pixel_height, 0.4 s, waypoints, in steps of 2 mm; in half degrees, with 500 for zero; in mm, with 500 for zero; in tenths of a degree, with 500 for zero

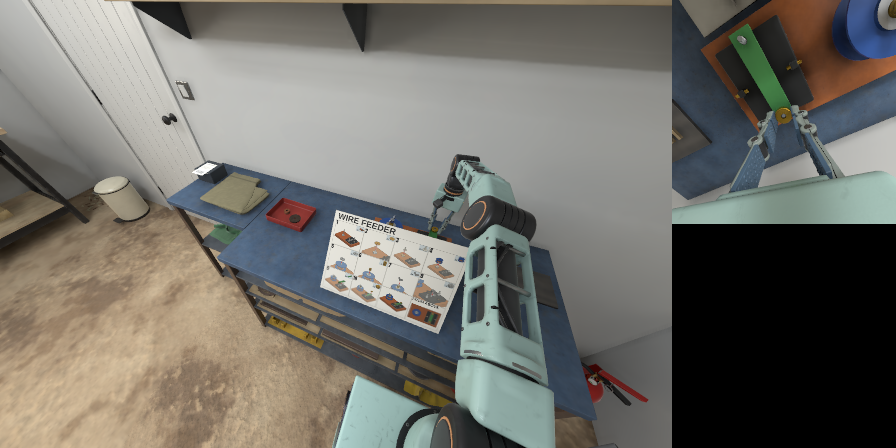R 407 656 631, 0 100 1, -81 0 59, 26. Base. Camera 1543, 0 71 70, 100 0 0

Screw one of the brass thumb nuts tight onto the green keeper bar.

R435226443500573500474 B500500500
